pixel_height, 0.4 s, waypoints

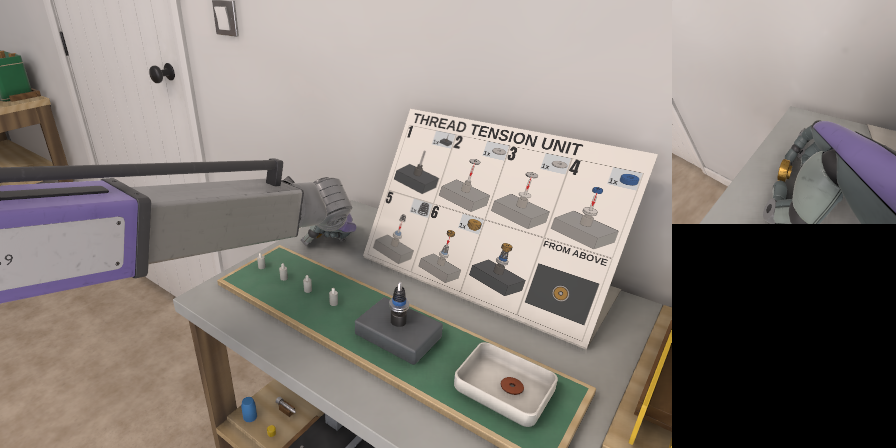R -57 529 925, -44 84 32, 59 0 81, 10, tips 17 26 105, 17 69 106, 7 32 74, -8 29 68, -17 31 60. Base. Camera 531, -1 48 88, 100 3 0

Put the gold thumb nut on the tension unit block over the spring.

R317236002462500448507t499497500i499504500m500504511r500501508l500501509 B500500500
